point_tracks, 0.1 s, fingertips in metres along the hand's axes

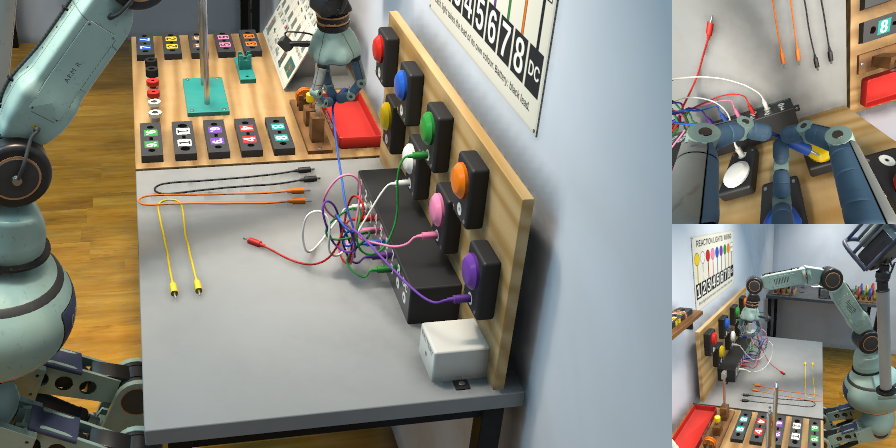R 1 -233 1824, 4 80 60, 58 -51 64, 10, tips 0 -23 133, 7 1 136, -8 1 135. Base. Camera 988, 4 -86 -52
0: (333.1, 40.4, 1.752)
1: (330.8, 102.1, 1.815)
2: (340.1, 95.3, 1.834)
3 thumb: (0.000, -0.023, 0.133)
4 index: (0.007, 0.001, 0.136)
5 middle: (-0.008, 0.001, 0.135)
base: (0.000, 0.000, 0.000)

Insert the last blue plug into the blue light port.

0: (338.7, 46.2, 1.747)
1: (339.6, 106.4, 1.813)
2: (347.6, 102.4, 1.823)
3 thumb: (0.000, -0.023, 0.132)
4 index: (-0.003, -0.001, 0.129)
5 middle: (0.003, -0.001, 0.129)
